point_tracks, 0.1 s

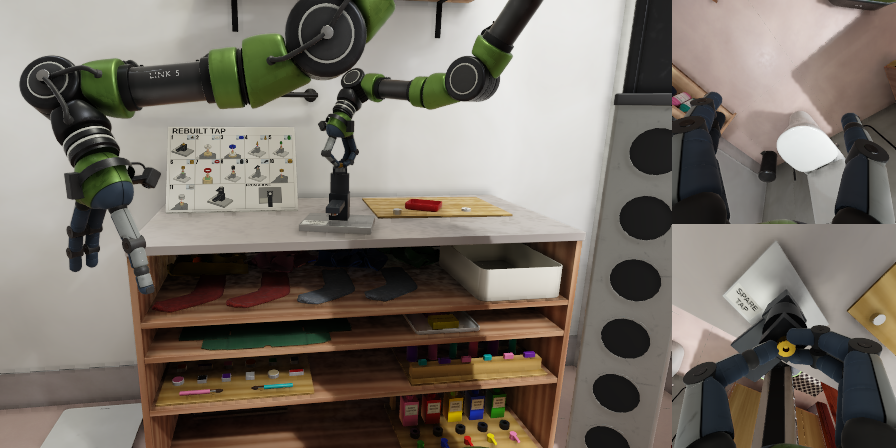R 11 -159 1347, -1 97 25, 67 -18 72, 7, tips 0 -13 128, 12 11 130, -12 10 129. L -295 61 628, -1 97 24, 81 15 -56, 126, tips 0 75 145, 12 -74 147, -12 -74 147. Base. Camera 344, 1 -97 -24
0: (339.2, 123.5, 1.317)
1: (335.5, 167.3, 1.337)
2: (341.8, 166.4, 1.357)
3: (0.000, -0.013, 0.128)
4: (0.012, 0.011, 0.130)
5: (-0.012, 0.010, 0.129)
10: (100.9, 178.6, 0.599)
11: (143.6, 280.9, 0.587)
12: (82.7, 258.4, 0.669)
13: (0.000, 0.075, 0.145)
14: (0.012, -0.074, 0.147)
15: (-0.012, -0.074, 0.147)
base: (0.000, 0.000, 0.000)

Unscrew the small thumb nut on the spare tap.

0: (339.4, 123.8, 1.318)
1: (338.0, 167.5, 1.338)
2: (339.9, 166.7, 1.356)
3: (0.000, -0.011, 0.127)
4: (0.012, 0.008, 0.129)
5: (-0.012, 0.009, 0.128)
10: (100.9, 178.6, 0.599)
11: (143.7, 280.9, 0.587)
12: (82.7, 258.4, 0.670)
